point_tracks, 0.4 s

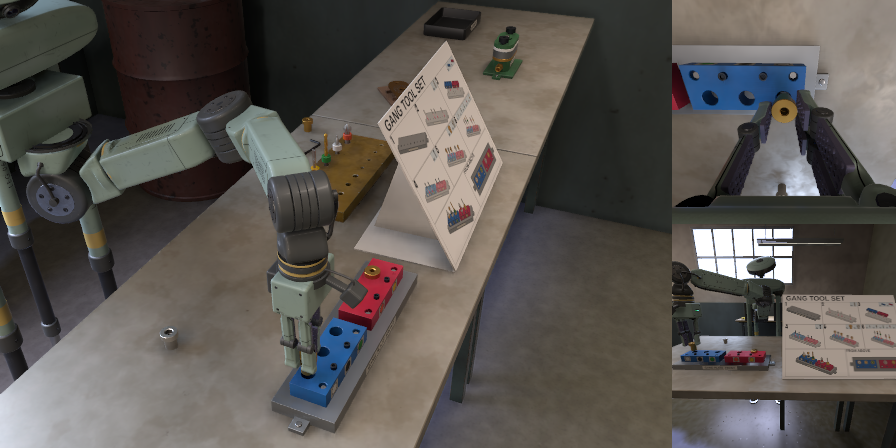R -41 176 933, 1 83 56, -41 52 -75, 26. Base. Camera 767, -1 -83 -56
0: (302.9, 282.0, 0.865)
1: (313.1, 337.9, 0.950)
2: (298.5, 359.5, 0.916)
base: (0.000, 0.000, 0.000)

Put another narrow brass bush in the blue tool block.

0: (303.4, 283.3, 0.869)
1: (309.7, 344.6, 0.944)
2: (303.0, 354.4, 0.929)
